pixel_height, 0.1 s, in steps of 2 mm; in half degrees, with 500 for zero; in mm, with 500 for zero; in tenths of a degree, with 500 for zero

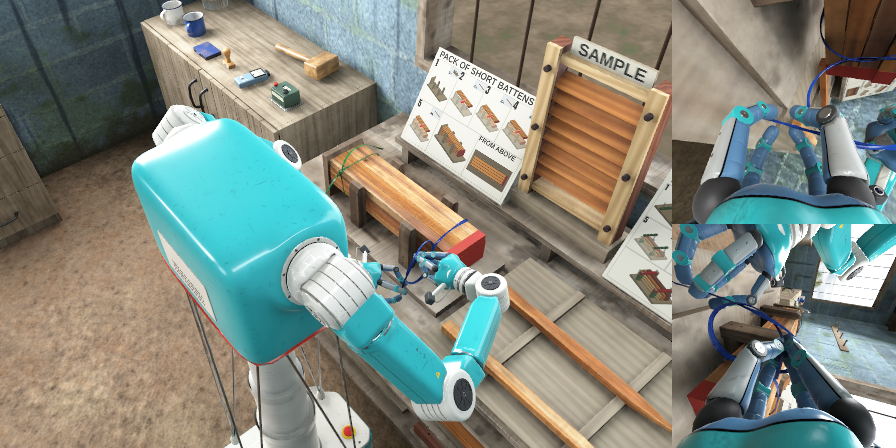R 141 1113 970, -64 24 73, 36 -75 56, 0, tips 0 -3 123, 6 0 128, 0 4 127, -7 0 125. L 91 1225 963, 85 52 -5, 41 -60 69, 22, tips 0 18 123, 18 0 123, 0 -18 123, -17 0 123. Base. Camera 2093, -4 71 70, 100 6 0

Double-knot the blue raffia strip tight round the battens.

R420257490t500517488i467500479m500470479r527500480 L399289434500500500493t500495500i496500500m500504500r504500500
